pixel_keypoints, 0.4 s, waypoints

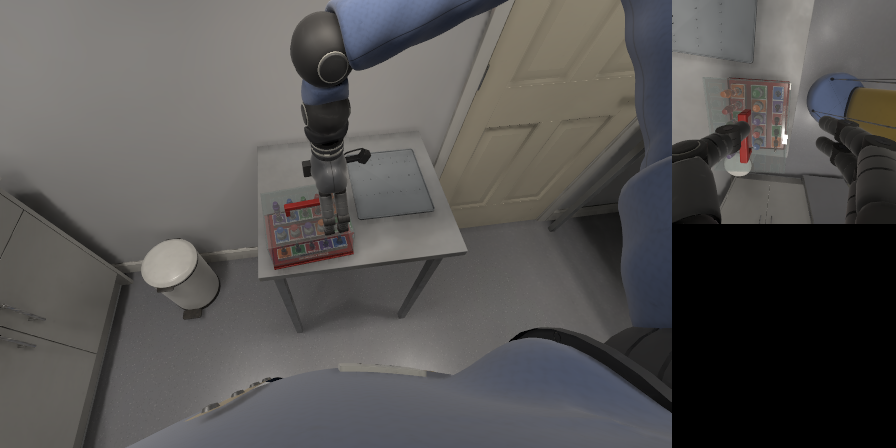R -14 -39 722, 1 55 84, 22 82 -53, 89, tips 0 -56 176, 15 55 178, -15 55 178. Base. Head -8 57. Camera 1677, 0 -54 -84

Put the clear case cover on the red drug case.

done
